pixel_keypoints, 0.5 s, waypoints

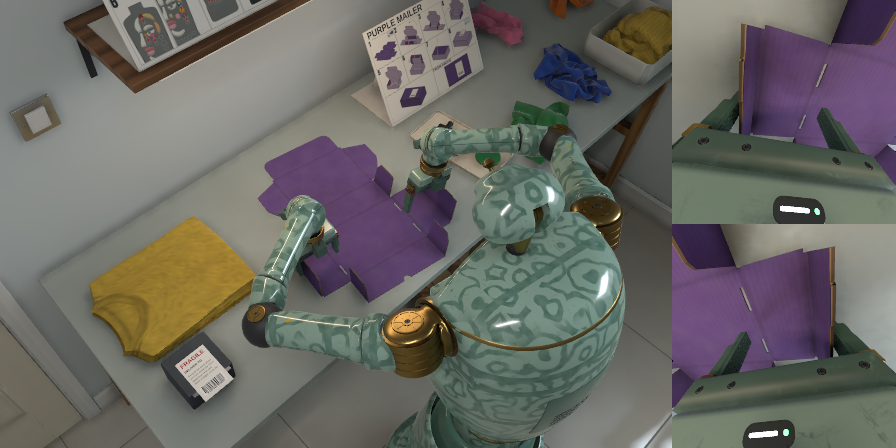R 237 -65 1778, -10 66 74, 82 -37 44, 100. L -47 90 1661, 11 54 84, 82 -52 23, 100. Base. Camera 1422, 0 -60 -80

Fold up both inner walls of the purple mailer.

R591427509565485510598461508 L478520514503538513464575512 B500500500
